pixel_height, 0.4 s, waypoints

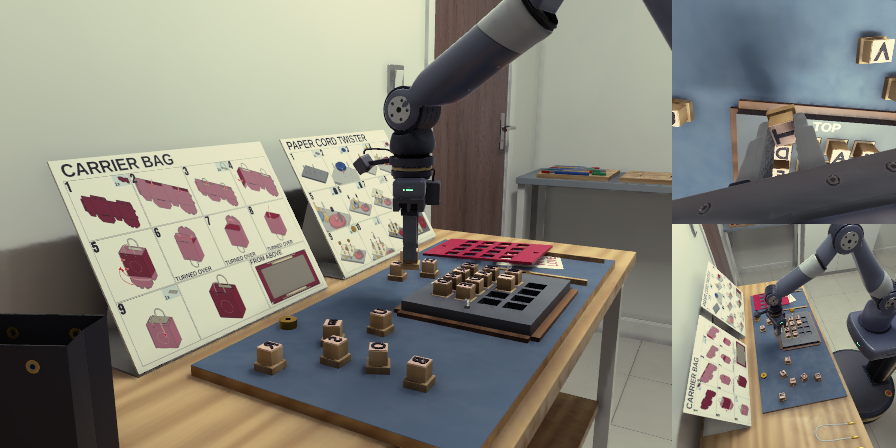R 117 236 919, 0 100 0, 20 0 98, 22. Base. Camera 337, 0 20 98, 100 1 0

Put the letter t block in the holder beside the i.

R446249104500592499478 B500500501
